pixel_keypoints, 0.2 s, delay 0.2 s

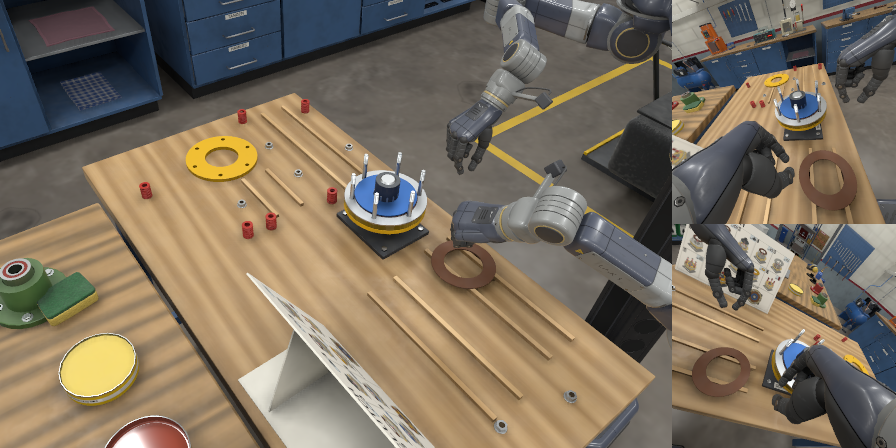R 278 -121 1178, -1 81 59, -89 26 -37, 5, tips 15 32 124, 16 61 125, 7 43 74, -10 40 66, -22 39 60. L 256 21 1033, 12 43 90, 87 39 -30, 0, tips 15 -37 123, 16 -60 124, 6 -44 73, -10 -40 65, -21 -39 59. Base. Camera 896, 4 -72 -70

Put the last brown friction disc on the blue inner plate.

R641362518639439508626441512t500500500i500500500m500500500r500500500l500500500 L635492524634536521624530521t500505502i500499502m500500501r500500501l501499499 B500500500
